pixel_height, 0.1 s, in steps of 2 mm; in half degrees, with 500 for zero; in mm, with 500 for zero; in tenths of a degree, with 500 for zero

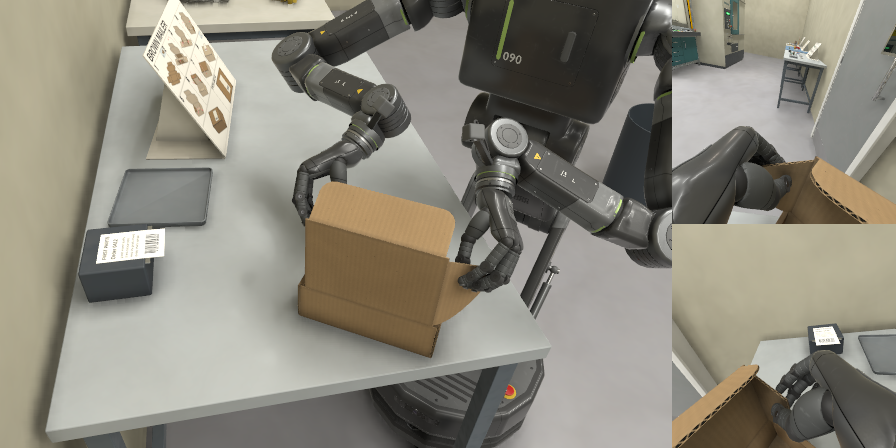R -4 566 674, -3 69 -73, -100 -4 0, 7, tips 17 39 122, 21 67 127, 4 55 125, -13 50 121, -27 53 109. L 210 565 555, -60 67 -43, -53 6 84, 0, tips 13 -47 122, 16 -57 125, 4 -61 124, -13 -66 121, -28 -55 109. Base. Camera 1551, 3 65 76, 100 -4 0

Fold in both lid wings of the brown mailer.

R317219492500500500501t500500500i500500501m500499500r500501500l500500500 L451275492502498499500t507476487i504520491m501507497r500501500l501499500 B500500500
